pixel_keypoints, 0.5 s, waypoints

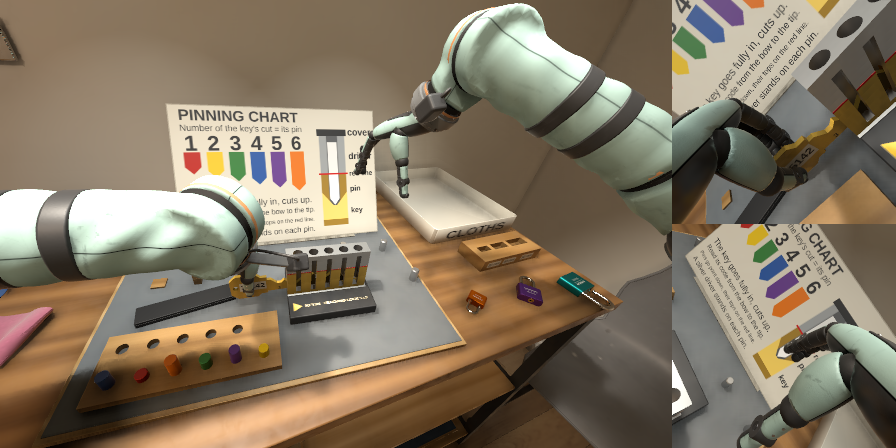R 71 -72 419, -11 84 53, -61 -48 64, 81, tips 13 -10 103, 18 89 104, 3 90 105. L -135 92 407, -9 82 56, 23 57 -79, 16, tips 12 -25 105, 17 -54 105, 3 -53 105. Base. Head -16 17. Camera 374, 9 -82 -57

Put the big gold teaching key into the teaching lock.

R560310499t500500500i500500500m500500500 L405491500413593515414578485t500491500i500507500m500508500 B500500500
